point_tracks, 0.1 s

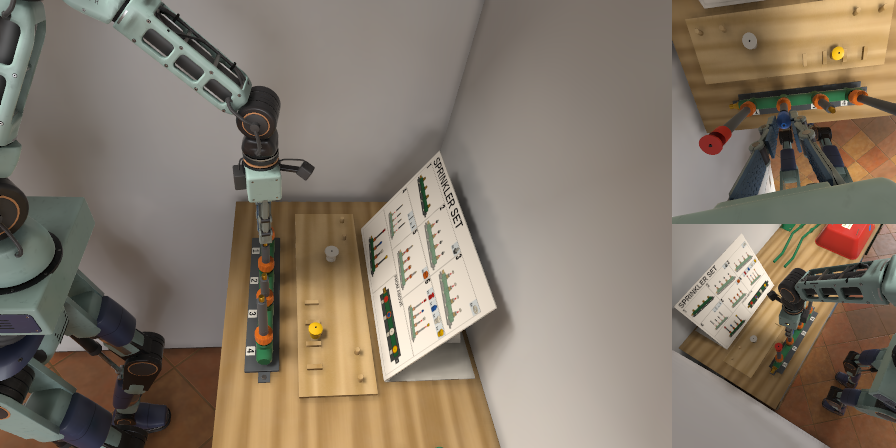R -148 11 982, -8 69 72, 23 72 -66, 22. Base. Camera 912, 8 -69 -72
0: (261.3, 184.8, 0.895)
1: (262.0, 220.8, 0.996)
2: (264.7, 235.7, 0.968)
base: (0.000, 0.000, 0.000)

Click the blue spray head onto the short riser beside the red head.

0: (261.7, 188.0, 0.902)
1: (263.1, 227.3, 0.996)
2: (264.3, 234.3, 0.983)
